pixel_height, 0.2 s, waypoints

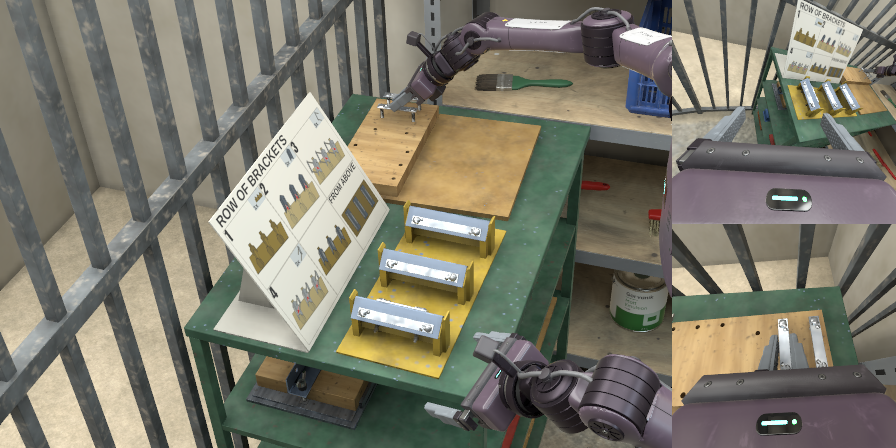R 35 1153 1869, -67 70 25, 35 -1 94, 15. L 80 985 894, -54 51 67, 62 -30 72, 110. Base. Camera 1238, -6 62 78, 100 9 0

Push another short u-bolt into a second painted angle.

R395092109500500500485 B500500500
